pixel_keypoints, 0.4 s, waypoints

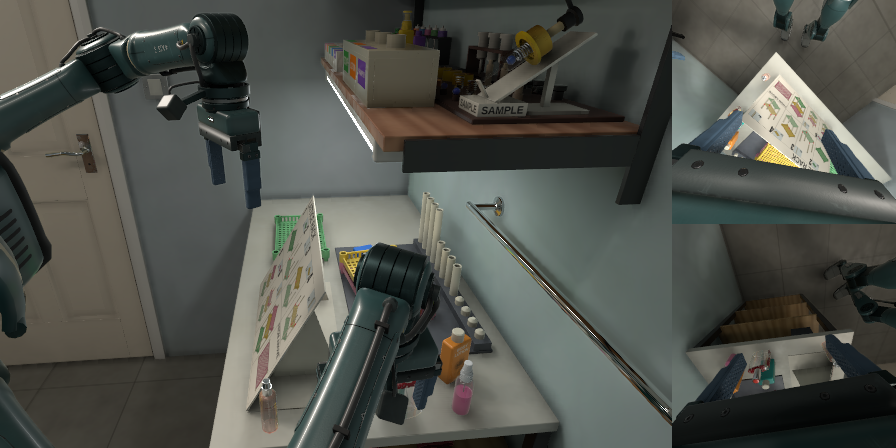R 46 224 525, -4 82 58, -98 8 -19, 110. L -155 -56 652, -1 90 44, -61 -35 71, 110. Base. Camera 670, 0 -90 -44

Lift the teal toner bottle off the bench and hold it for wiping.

R547673500 L390325500 B504480503
